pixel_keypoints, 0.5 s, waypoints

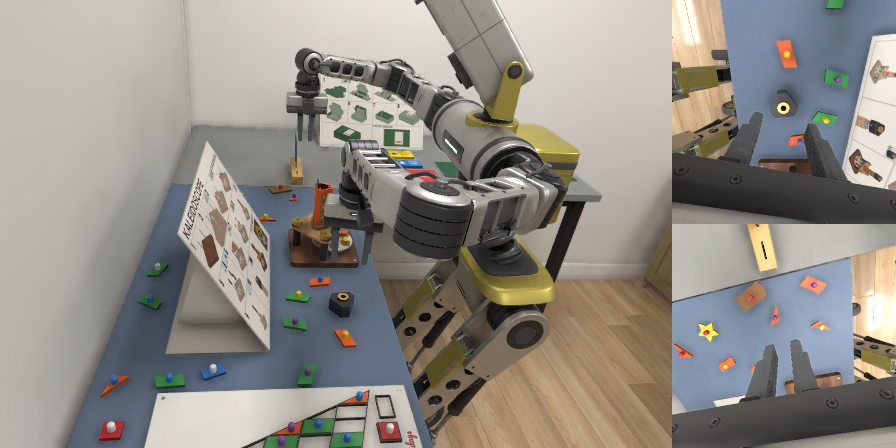R -89 -252 1391, -8 87 49, 99 1 15, 17. L 27 63 955, -9 87 49, -99 -12 5, 49. Base. Camera 675, 9 -87 -49

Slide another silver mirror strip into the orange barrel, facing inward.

R464304620455359616469360616 L519466500 B500500500
